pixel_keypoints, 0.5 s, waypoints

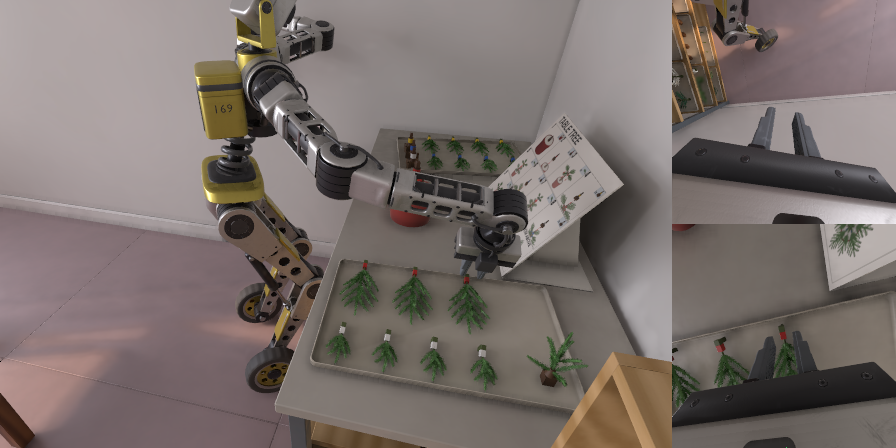R 288 99 815, 1 57 82, 98 16 -13, 25. L -331 -593 1513, -10 90 42, -86 -29 41, 25. Base. Camera 1376, 1 -83 -56

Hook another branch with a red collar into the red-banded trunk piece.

R646535533620575528640580529 B500500500
